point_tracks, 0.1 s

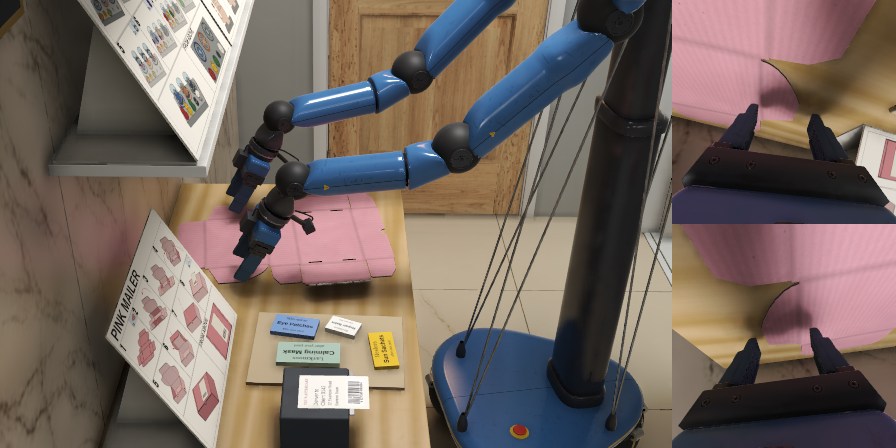R -233 -57 2006, -49 80 34, 19 48 -86, 70. L -194 80 1789, -51 73 45, 12 58 -81, 70. Base. Camera 1061, 1 -85 -53
0: (257.9, 155.0, 1.965)
1: (232.2, 189.4, 2.045)
2: (235.6, 207.2, 1.967)
10: (268.4, 218.8, 1.735)
11: (241.5, 275.6, 1.752)
12: (240.0, 248.7, 1.825)
base: (0.000, 0.000, 0.000)

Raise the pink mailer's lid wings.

0: (255.9, 157.5, 1.965)
1: (229.5, 191.6, 2.044)
2: (232.8, 209.4, 1.967)
10: (266.8, 220.8, 1.740)
11: (238.7, 276.9, 1.756)
12: (237.5, 250.0, 1.829)
